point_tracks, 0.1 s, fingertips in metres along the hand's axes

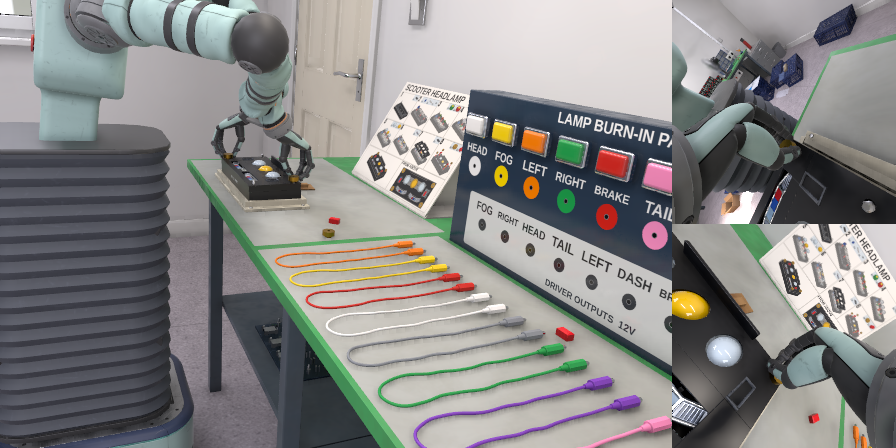R -95 -109 1311, -7 95 31, 84 -11 53, 0, tips 25 38 99, 18 48 103, 3 52 104. L -277 -183 1494, -11 95 29, 99 12 -2, 11, tips 16 -28 103, 17 -50 104, 4 -54 105. Base. Camera 381, 7 -95 -31
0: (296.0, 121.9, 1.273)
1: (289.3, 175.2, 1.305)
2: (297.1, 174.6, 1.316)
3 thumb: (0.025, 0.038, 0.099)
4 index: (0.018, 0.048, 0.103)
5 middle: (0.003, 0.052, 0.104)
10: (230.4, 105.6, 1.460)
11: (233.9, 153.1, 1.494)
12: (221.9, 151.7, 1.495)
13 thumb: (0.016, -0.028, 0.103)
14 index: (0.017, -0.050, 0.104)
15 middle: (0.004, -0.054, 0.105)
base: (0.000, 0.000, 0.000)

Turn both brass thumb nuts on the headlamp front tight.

0: (295.8, 122.3, 1.271)
1: (289.0, 175.6, 1.303)
2: (296.8, 175.1, 1.314)
3 thumb: (0.016, 0.048, 0.096)
4 index: (0.017, 0.038, 0.099)
5 middle: (0.003, 0.046, 0.102)
10: (229.9, 105.6, 1.455)
11: (231.2, 153.0, 1.490)
12: (223.5, 152.1, 1.490)
13 thumb: (0.005, -0.048, 0.094)
14 index: (0.017, -0.039, 0.100)
15 middle: (0.004, -0.044, 0.101)
